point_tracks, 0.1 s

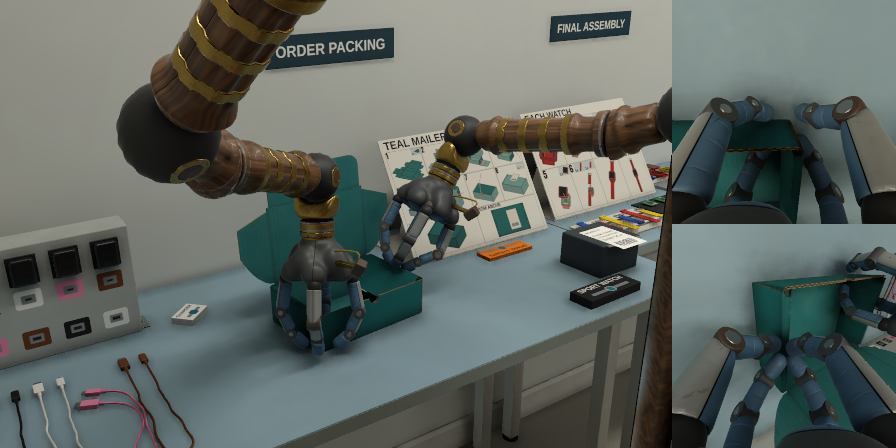R 124 74 1280, -47 88 0, -88 -47 8, 14, tips 0 -18 177, 14 3 177, 2 15 177, -10 1 171. L -26 200 1122, 3 99 15, -11 15 -98, 42, tips 0 31 179, 31 0 179, 0 -31 178, -30 0 179. Base. Camera 590, -4 -94 -34
0: (425.6, 207.0, 1.280)
1: (404.9, 264.3, 1.279)
2: (389.8, 256.3, 1.281)
3: (0.000, -0.018, 0.177)
4: (0.014, 0.003, 0.177)
5: (0.002, 0.015, 0.177)
6: (-0.010, 0.001, 0.171)
10: (317.8, 270.4, 1.104)
11: (317.4, 343.6, 1.091)
12: (322.3, 331.9, 1.152)
13: (0.000, 0.031, 0.179)
14: (0.031, 0.000, 0.179)
15: (0.000, -0.031, 0.178)
16: (-0.030, 0.000, 0.179)
base: (0.000, 0.000, 0.000)

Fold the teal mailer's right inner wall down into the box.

0: (424.4, 211.9, 1.282)
1: (403.6, 269.0, 1.280)
2: (389.5, 261.6, 1.283)
3: (0.000, -0.018, 0.176)
4: (0.009, 0.000, 0.174)
5: (0.000, 0.012, 0.175)
6: (-0.015, 0.000, 0.175)
10: (318.5, 274.6, 1.108)
11: (316.7, 351.1, 1.076)
12: (324.5, 333.4, 1.172)
13: (0.000, 0.032, 0.179)
15: (0.003, -0.065, 0.187)
16: (-0.031, 0.000, 0.179)
